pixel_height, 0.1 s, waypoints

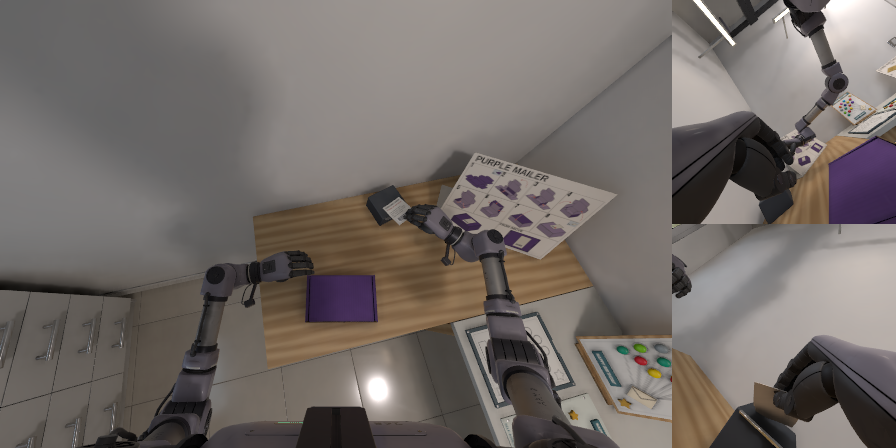R 251 717 305, -65 58 49, -46 -82 35, 0, tips 15 39 124, 21 51 125, 5 51 125, -11 49 121, -28 48 109. L -87 697 115, 76 63 13, -62 78 -11, 8, tips 15 -35 124, 21 -58 126, 5 -59 126, -12 -58 121, -31 -60 110. Base. Head 0 69. Camera 856, 0 93 36, 100 0 0

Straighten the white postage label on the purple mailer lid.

R400222153500500500500t501509497i499494498m500497499r500500500l500501501 L307270159500501501501t500500501i500500500m500500500r500500500l500500500 B500500500 E495500
